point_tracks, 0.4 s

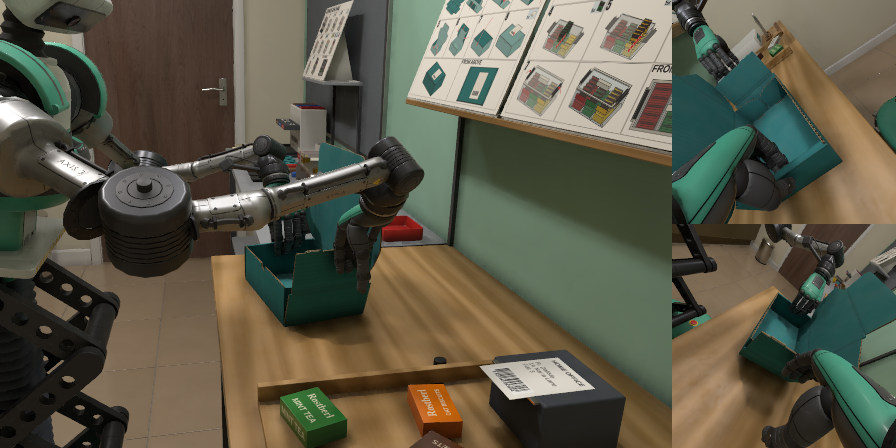R 27 82 918, -3 96 27, -32 -27 91, 71, tips 15 6 124, 21 89 125, 4 94 125, -12 96 122, -28 103 103. L -124 52 1228, -3 96 28, -40 -27 88, 4, tips 15 -37 123, 18 -55 126, 4 -56 125, -13 -56 121, -27 -58 109. Base. Camera 459, 3 -96 -28
0: (354.9, 201.0, 0.885)
1: (362.2, 284.6, 0.876)
2: (342.4, 264.6, 0.959)
3: (0.015, 0.006, 0.124)
4: (0.021, 0.089, 0.125)
5: (0.004, 0.094, 0.125)
6: (-0.012, 0.096, 0.122)
7: (-0.028, 0.103, 0.103)
10: (276.9, 192.6, 1.194)
11: (275.3, 245.7, 1.238)
12: (278.7, 249.1, 1.217)
13: (0.015, -0.037, 0.123)
14: (0.018, -0.055, 0.126)
15: (0.004, -0.056, 0.125)
16: (-0.013, -0.056, 0.121)
17: (-0.027, -0.058, 0.109)
base: (0.000, 0.000, 0.000)

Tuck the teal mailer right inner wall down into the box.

0: (338.6, 192.6, 0.938)
1: (343.5, 269.6, 0.937)
2: (329.4, 254.8, 1.005)
3: (0.015, 0.014, 0.124)
4: (0.021, 0.080, 0.125)
5: (0.004, 0.086, 0.125)
6: (-0.013, 0.089, 0.122)
7: (-0.028, 0.105, 0.102)
10: (277.0, 195.0, 1.196)
11: (275.4, 248.2, 1.238)
12: (278.3, 251.1, 1.221)
13: (0.018, -0.064, 0.111)
14: (0.020, -0.037, 0.117)
15: (0.004, -0.048, 0.121)
16: (-0.013, -0.055, 0.121)
